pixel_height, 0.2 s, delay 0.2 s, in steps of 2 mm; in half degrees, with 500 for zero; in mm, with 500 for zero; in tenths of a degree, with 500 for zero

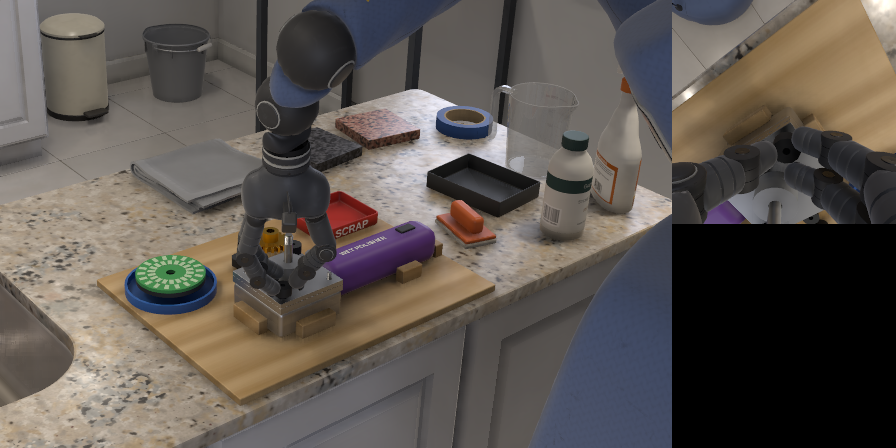R -36 766 1285, 0 99 14, -100 1 -3, 8, tips 0 -17 177, 15 16 178, -15 11 175. Base. Camera 1784, 2 47 88, 100 -4 0

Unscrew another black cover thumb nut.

R283278506499413487504t500501500i500500500m500508506
